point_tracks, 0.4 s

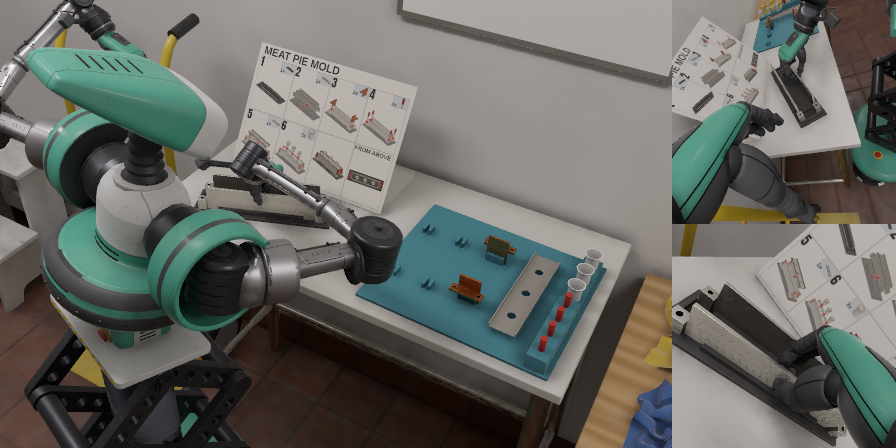R -171 -54 1731, 2 73 68, 11 -68 73, 1, tips 16 46 122, 23 61 125, 7 61 124, -10 43 56, -22 42 51. L -472 -293 1744, -7 90 43, -98 -15 15, 96, tips 15 12 123, 21 -106 124, 4 -106 125, -13 -107 122, -28 -104 102. Base. Camera 1105, 2 -78 -63
0: (253.9, 156.7, 1.650)
1: (257.9, 202.1, 1.724)
2: (259.6, 196.0, 1.739)
3: (0.016, 0.046, 0.122)
4: (0.023, 0.061, 0.125)
5: (0.007, 0.061, 0.124)
6: (-0.010, 0.043, 0.056)
7: (-0.022, 0.042, 0.051)
10: (123.4, 39.8, 1.693)
11: (102.1, 90.0, 1.753)
12: (150.1, 96.2, 1.735)
13: (0.015, 0.012, 0.123)
14: (0.021, -0.106, 0.124)
15: (0.004, -0.106, 0.125)
16: (-0.013, -0.107, 0.122)
17: (-0.028, -0.104, 0.102)
base: (0.000, 0.000, 0.000)

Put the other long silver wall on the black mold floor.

0: (255.6, 158.1, 1.653)
1: (258.8, 203.2, 1.727)
2: (260.4, 197.3, 1.742)
3: (0.016, 0.054, 0.119)
4: (0.023, 0.056, 0.123)
5: (0.006, 0.058, 0.123)
7: (-0.021, 0.042, 0.051)
10: (123.4, 39.8, 1.692)
11: (102.1, 90.0, 1.752)
12: (150.1, 96.2, 1.735)
